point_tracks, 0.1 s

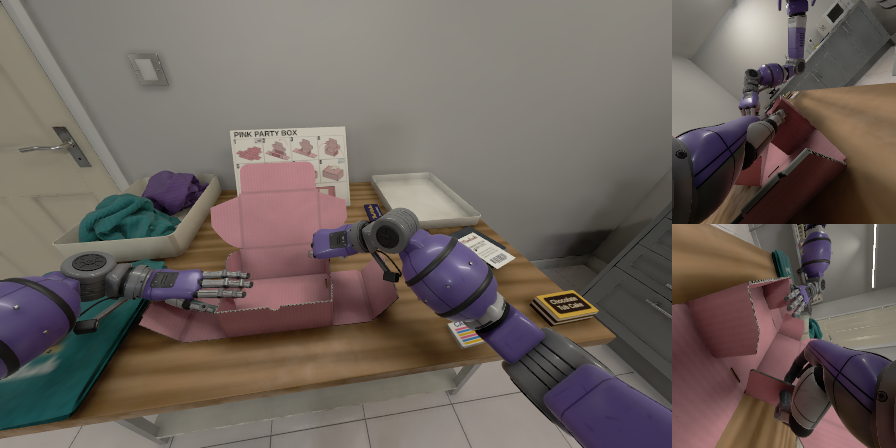R -25 76 566, -15 25 96, -99 1 -16, 0, tips 17 37 105, 19 51 107, 6 45 63, -10 42 56. L -274 185 512, 40 59 71, -91 34 23, 30, tips 55 -104 75, 27 -145 95, 4 -153 102, -18 -144 98. Base. Camera 463, 0 -81 -58
0: (331.3, 245.4, 0.451)
1: (328.9, 252.8, 0.567)
2: (321.0, 253.1, 0.564)
3: (0.017, 0.037, 0.105)
4: (0.019, 0.051, 0.107)
5: (0.006, 0.045, 0.063)
6: (-0.010, 0.042, 0.056)
10: (166.3, 283.0, 0.427)
11: (206.4, 306.7, 0.517)
12: (223.7, 301.1, 0.506)
13: (0.055, -0.104, 0.075)
14: (0.027, -0.145, 0.095)
15: (0.004, -0.153, 0.102)
16: (-0.018, -0.144, 0.098)
base: (0.000, 0.000, 0.000)

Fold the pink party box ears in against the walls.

0: (331.2, 256.8, 0.442)
1: (328.7, 259.7, 0.559)
2: (320.7, 260.0, 0.556)
3: (0.020, 0.051, 0.097)
4: (0.022, 0.038, 0.097)
6: (-0.011, 0.043, 0.056)
10: (171.2, 287.4, 0.436)
11: (210.1, 309.5, 0.526)
12: (222.5, 306.0, 0.519)
13: (0.052, -0.105, 0.075)
14: (0.028, -0.129, 0.111)
15: (0.004, -0.153, 0.103)
